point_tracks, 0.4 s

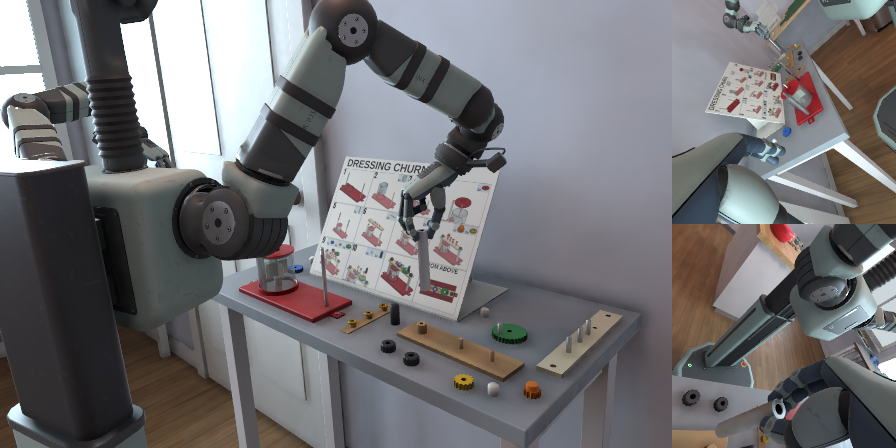R 143 15 880, 4 96 27, -100 6 -5, 9, tips 13 29 104, 20 52 106, 5 49 105, -8 36 47. L -456 -103 1357, 8 96 26, -93 -3 37, 81, tips 12 11 103, 20 -90 104, 5 -89 105, -8 -34 55. Base. Camera 469, -7 -96 -27
0: (421.7, 159.5, 0.848)
1: (430.4, 231.3, 0.881)
2: (412.8, 232.4, 0.879)
3: (0.013, 0.029, 0.104)
4: (0.020, 0.052, 0.106)
5: (0.005, 0.049, 0.105)
6: (-0.008, 0.036, 0.047)
10: (147.8, 135.2, 1.326)
11: (140.1, 182.6, 1.376)
12: (172.0, 182.5, 1.339)
13: (0.012, 0.011, 0.103)
14: (0.020, -0.090, 0.104)
15: (0.005, -0.089, 0.105)
16: (-0.008, -0.034, 0.055)
base: (0.000, 0.000, 0.000)

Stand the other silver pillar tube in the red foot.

0: (364.7, 130.0, 0.911)
1: (371.8, 198.2, 0.944)
2: (360.6, 198.8, 0.943)
3: (0.015, 0.042, 0.100)
4: (0.018, 0.043, 0.103)
5: (0.005, 0.043, 0.102)
10: (147.6, 135.0, 1.325)
11: (139.9, 182.5, 1.375)
12: (171.8, 182.4, 1.338)
13: (0.013, 0.010, 0.103)
15: (0.005, -0.090, 0.105)
